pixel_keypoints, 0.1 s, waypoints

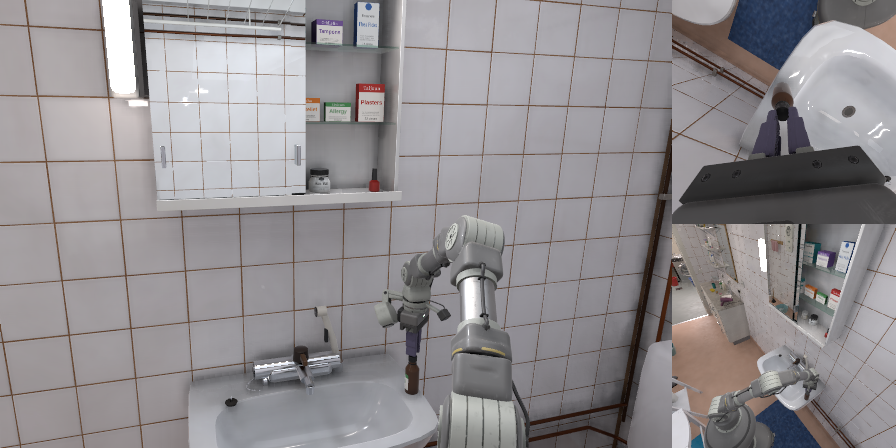R 215 350 1313, -1 97 24, -51 20 -84, 15. Camera 784, 2 -97 -24

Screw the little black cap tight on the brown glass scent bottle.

R578627500574681502577691499
